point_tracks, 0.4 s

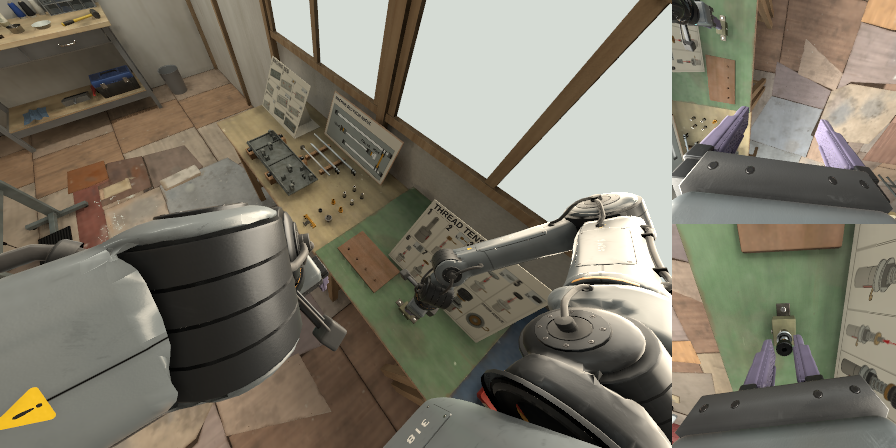R 261 282 762, 0 50 86, 71 -61 35, 28. L -70 129 377, 0 51 86, -80 52 -30, 94. Base. Camera 880, 0 -51 -86
0: (423.6, 298.4, 0.658)
1: (407.4, 311.2, 0.753)
2: (415.7, 300.8, 0.770)
10: (277.5, 279.1, 0.273)
11: (262.8, 321.7, 0.360)
12: (321.1, 279.7, 0.394)
base: (0.000, 0.000, 0.000)

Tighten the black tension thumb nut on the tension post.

0: (423.9, 298.3, 0.658)
1: (413.7, 313.4, 0.750)
2: (409.8, 298.8, 0.774)
10: (277.6, 279.1, 0.273)
11: (262.9, 321.7, 0.360)
12: (321.2, 279.7, 0.394)
